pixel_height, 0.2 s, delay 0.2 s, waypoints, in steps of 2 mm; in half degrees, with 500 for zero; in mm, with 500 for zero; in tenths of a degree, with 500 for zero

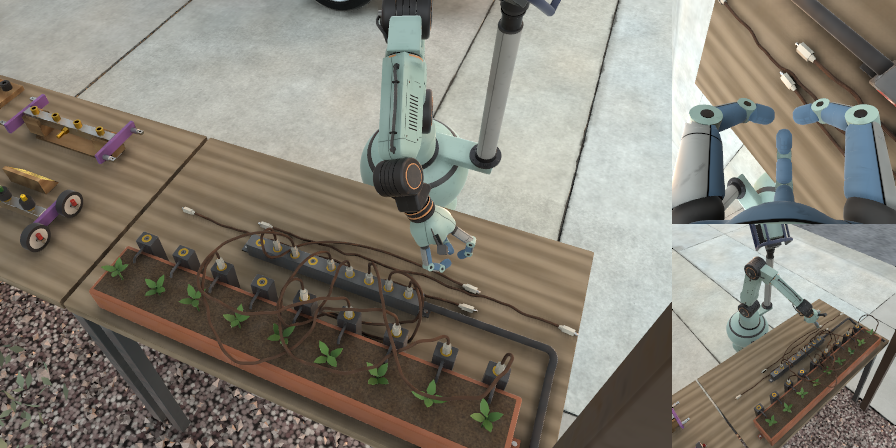R 223 966 704, 51 84 -16, -80 54 27, 22, tips 0 -20 132, 17 9 132, -16 10 132. Base. Camera 1908, -3 77 64, 100 3 0

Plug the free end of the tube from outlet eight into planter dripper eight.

R457265459498516497501t500500500i500500500m500500500 B500500500
